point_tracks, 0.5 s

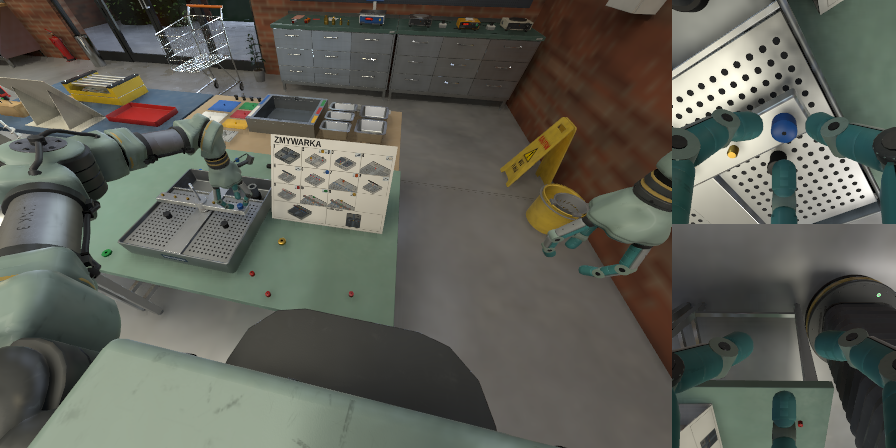R 451 57 430, 0 63 78, -66 58 -47, 48, tips 0 -32 147, 28 16 147, -28 16 147. L -326 -76 744, 0 63 78, 98 16 -13, 34, tips 0 25 147, 22 -12 147, -22 -12 147. Base. Camera 660, 0 -63 -78
0: (635.5, 210.8, 0.336)
1: (572.8, 241.7, 0.446)
2: (567.0, 264.6, 0.413)
3: (0.000, -0.032, 0.147)
4: (0.028, 0.016, 0.147)
5: (-0.028, 0.016, 0.147)
10: (222.6, 170.9, 0.650)
11: (244.2, 201.3, 0.740)
12: (229.2, 199.0, 0.747)
13: (0.000, 0.025, 0.147)
14: (0.022, -0.012, 0.147)
15: (-0.022, -0.012, 0.147)
base: (0.000, 0.000, 0.000)

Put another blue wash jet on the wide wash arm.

0: (635.5, 210.9, 0.336)
1: (572.7, 241.7, 0.446)
2: (566.9, 264.8, 0.413)
5: (-0.029, 0.016, 0.147)
10: (210.7, 157.3, 0.611)
11: (235.2, 191.3, 0.701)
12: (219.2, 188.8, 0.708)
15: (-0.022, -0.013, 0.147)
